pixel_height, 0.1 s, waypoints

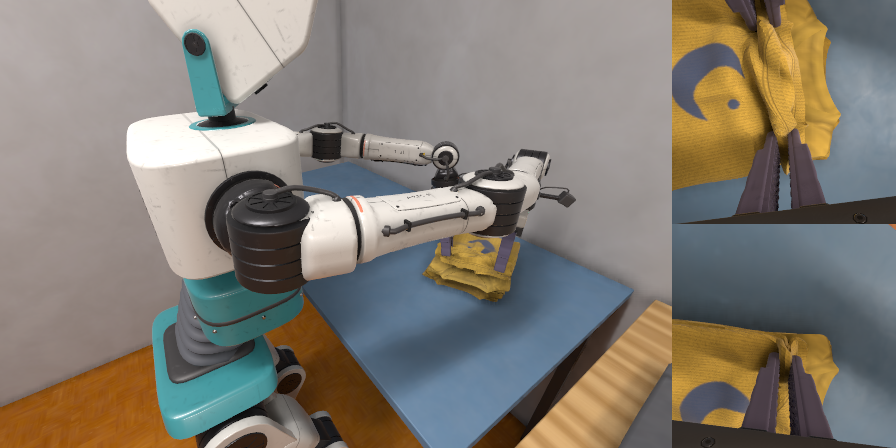R 400 485 612, -3 100 -5, -56 -6 -83, 11. L 288 485 686, 11 98 -15, -56 -6 -83, 10. Base. Camera 555, -2 50 87, 100 4 0

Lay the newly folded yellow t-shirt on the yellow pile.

R500265067500500500493 L446249066501500500493 B500500500
